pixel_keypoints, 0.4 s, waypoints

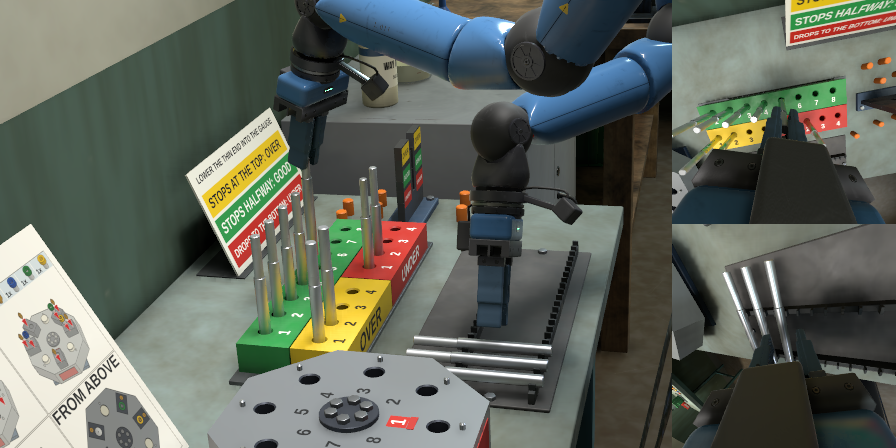R 190 112 1360, -5 100 0, 31 2 95, 34. L -43 -92 1508, -13 84 52, 62 -34 71, 12. Base. Camera 681, -8 -92 -37

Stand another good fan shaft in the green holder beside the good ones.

R658532500649681503656676497 L478274500473391499460400501 B500500500
